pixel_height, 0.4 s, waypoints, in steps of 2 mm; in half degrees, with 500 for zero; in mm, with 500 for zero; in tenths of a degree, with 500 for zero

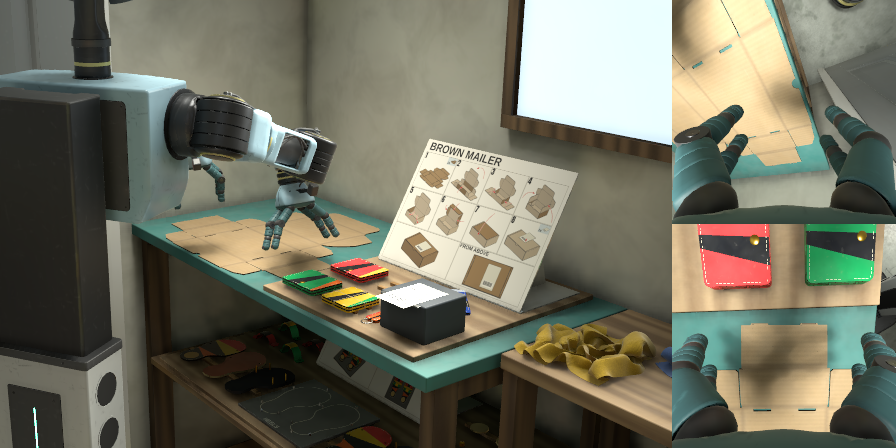R -66 646 2037, 18 95 -25, -79 -1 -61, 112, tips 19 -82 121, 19 83 121, -19 83 121, -19 -83 121. L -309 571 2137, 8 98 17, -96 12 -24, 84, tips 19 50 131, 19 -50 131, -19 -50 131, -19 50 131. Base. Camera 1561, 0 28 96, 100 -2 0

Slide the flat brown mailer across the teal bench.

R300249448500501500500t500499499i500500500m500500500r500500500 L197196495504511499499t500499500i500500500m500500500r500500500 B500500500
